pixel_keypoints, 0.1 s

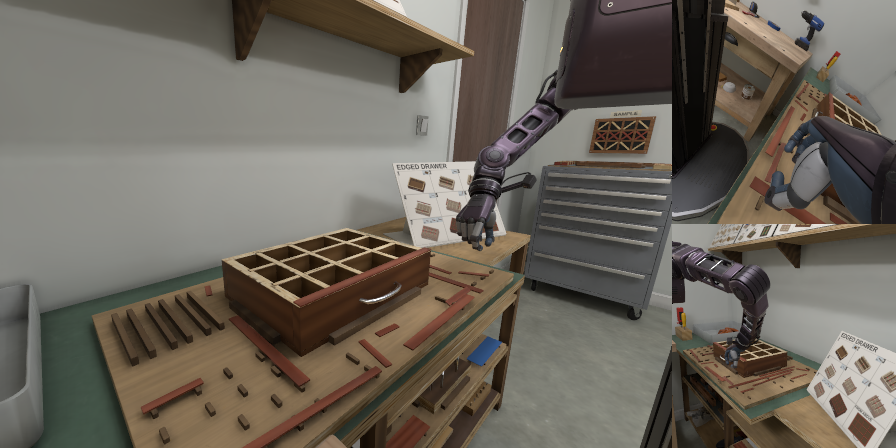R 308 54 640, 11 99 12, -73 17 -66, 17, tips 14 18 90, 14 60 91, 5 37 62, -8 34 55, -18 33 50. Base. Camera 322, 0 -97 -25

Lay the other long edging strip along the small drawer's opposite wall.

R639486519646566519638573520t500500500i500500500m500500500r500500500l500500500 B500500500
